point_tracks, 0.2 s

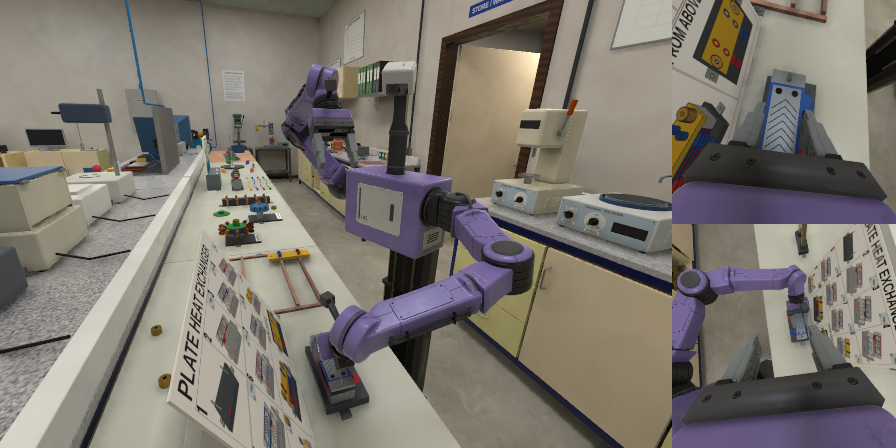R 4 -142 683, 18 95 -26, -95 9 -31, 67. L -15 291 699, -24 49 84, 94 -8 32, 51. Base. Camera 1505, 2 -94 -33
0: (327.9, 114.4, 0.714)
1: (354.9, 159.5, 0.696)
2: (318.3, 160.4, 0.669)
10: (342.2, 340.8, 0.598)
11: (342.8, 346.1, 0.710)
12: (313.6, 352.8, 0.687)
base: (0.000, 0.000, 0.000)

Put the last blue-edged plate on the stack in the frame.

0: (327.8, 114.4, 0.714)
1: (354.8, 159.5, 0.696)
2: (318.3, 160.5, 0.669)
10: (342.2, 342.2, 0.599)
11: (340.9, 347.7, 0.710)
12: (315.7, 353.5, 0.690)
